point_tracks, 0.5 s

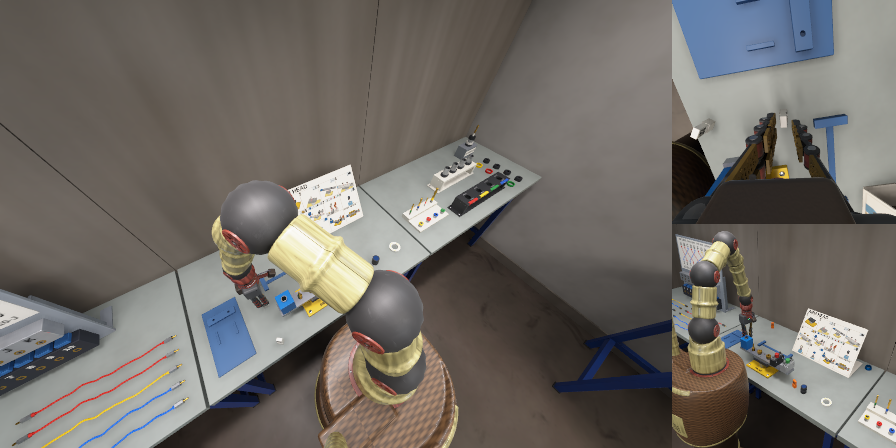R -300 299 896, 0 62 78, -44 -70 56, 25. Base. Camera 1822, 0 -63 -78
0: (251.4, 285.8, 0.802)
1: (261.6, 302.9, 0.884)
2: (258.7, 293.0, 0.909)
base: (0.000, 0.000, 0.000)

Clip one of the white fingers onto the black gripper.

0: (254.5, 289.9, 0.832)
1: (264.1, 306.1, 0.913)
2: (261.2, 296.4, 0.938)
